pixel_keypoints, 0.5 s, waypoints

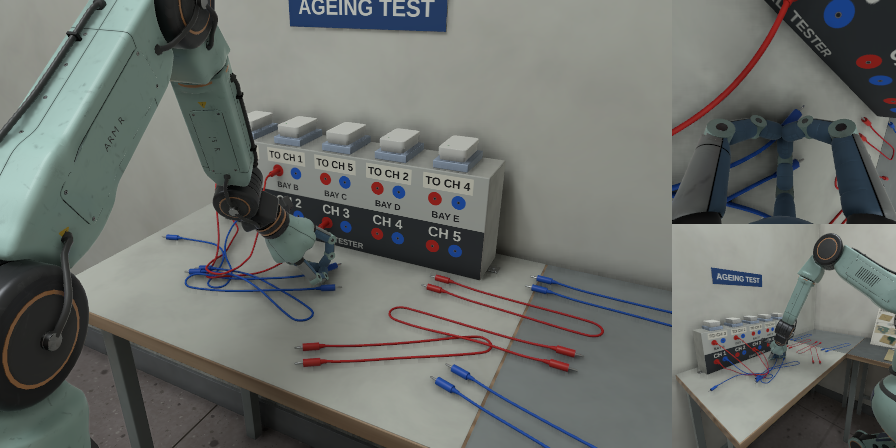R -22 87 1055, 54 56 63, 78 -6 -62, 1, tips 0 -10 132, 6 2 130, -7 5 133. Base. Camera 546, -3 -90 -43

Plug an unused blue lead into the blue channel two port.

R409465458445514471452513477t500509494i490496493m513491489 B500500500
